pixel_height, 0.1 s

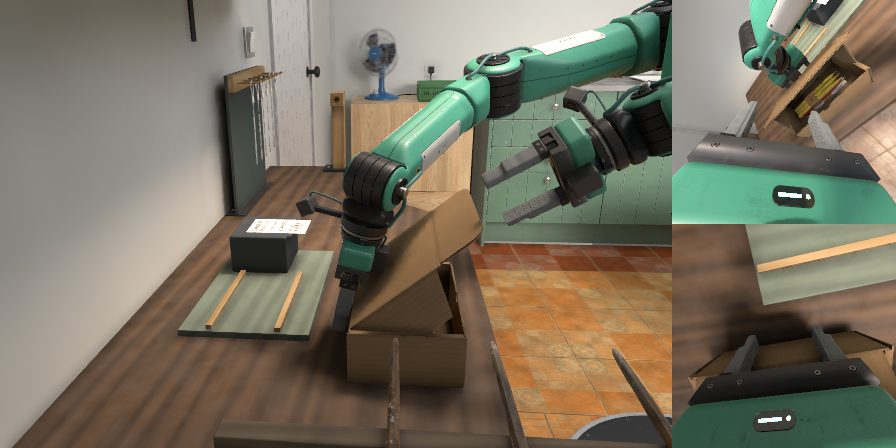R 2 416 780, -23 97 4, 12 -1 99, 80. L 217 225 720, -86 50 11, 50 75 43, 76. Base. Camera 464, -1 34 94, 100 2 0

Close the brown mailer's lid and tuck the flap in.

R342307048500500501500 L494184254485509500500 B500500500
